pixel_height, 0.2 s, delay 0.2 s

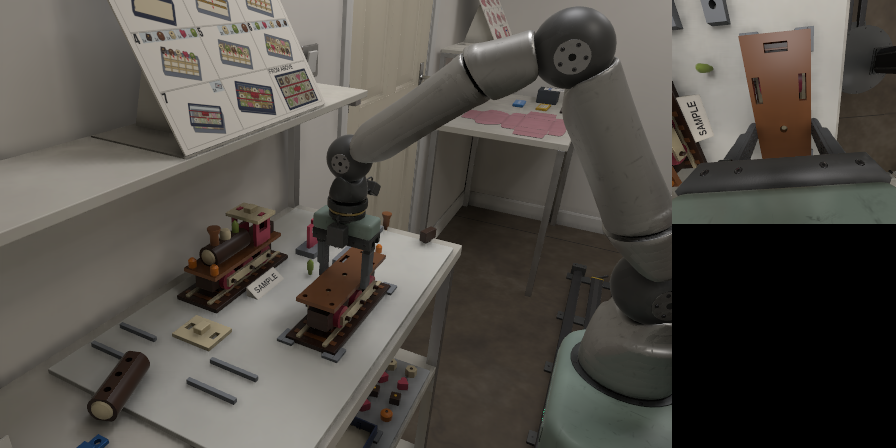R 36 500 843, 1 100 -1, 89 -1 -46, 73. Base. Camera 591, 2 43 90, 100 -4 0

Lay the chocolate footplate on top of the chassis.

R343281078500500500494
